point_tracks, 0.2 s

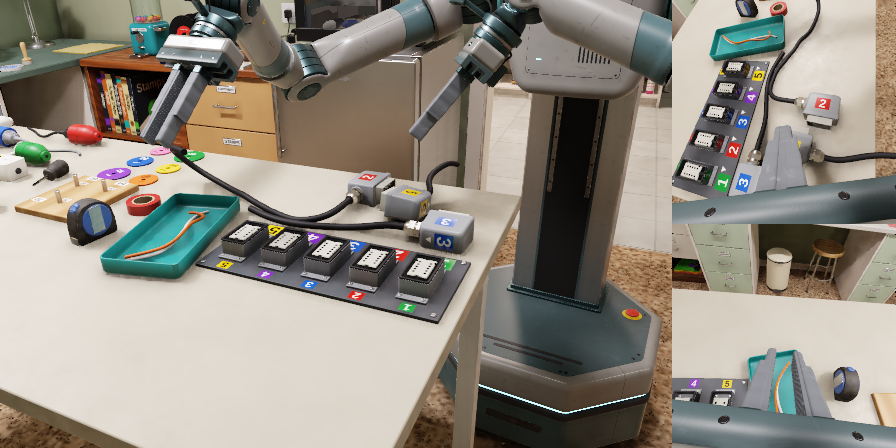R -262 -129 858, -38 89 -26, -84 -21 50, 22. L 135 -152 950, -60 73 33, 12 -32 94, 0. Camera 436, -4 -90 -44
0: (193.2, 68.3, 0.889)
1: (167.0, 137.1, 0.847)
2: (147.4, 133.3, 0.869)
10: (467.7, 69.6, 0.911)
11: (418.0, 128.7, 0.960)
12: (418.2, 130.8, 0.941)

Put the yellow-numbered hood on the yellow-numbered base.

0: (193.3, 68.3, 0.889)
1: (166.9, 137.0, 0.848)
2: (147.4, 133.1, 0.869)
10: (468.2, 71.0, 0.911)
11: (418.2, 129.7, 0.960)
12: (418.3, 131.9, 0.941)
